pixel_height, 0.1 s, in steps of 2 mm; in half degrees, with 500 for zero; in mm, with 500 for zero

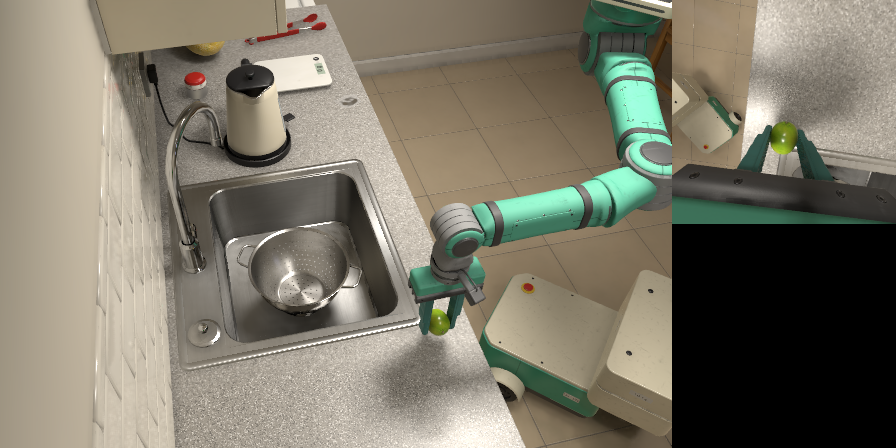R 200 1048 705, 0 100 0, -97 0 -25, 44. Camera 2018, 0 73 68, 100 0 0

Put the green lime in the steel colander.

R416309487500517500496
